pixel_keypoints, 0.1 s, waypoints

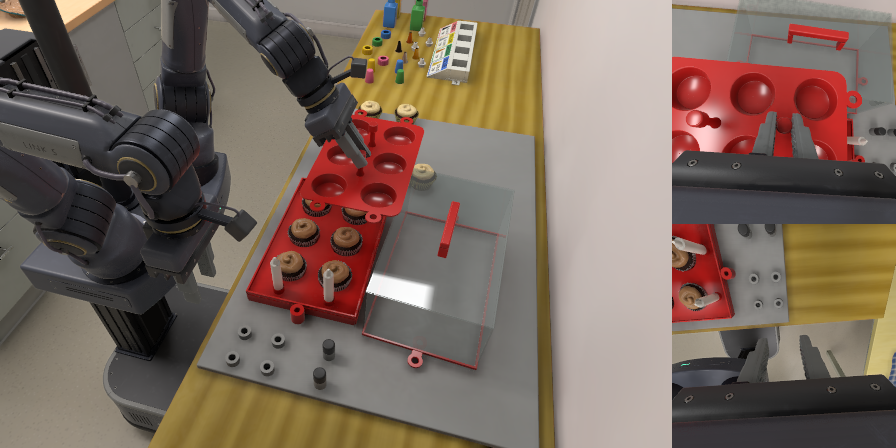R -187 79 668, 0 69 73, -26 70 -66, 36. L 46 -122 875, 55 69 48, -29 69 -66, 17. Base. Camera 800, 0 -69 -72

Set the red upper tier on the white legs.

R344494501 L461342488498427494502417481 B500500500
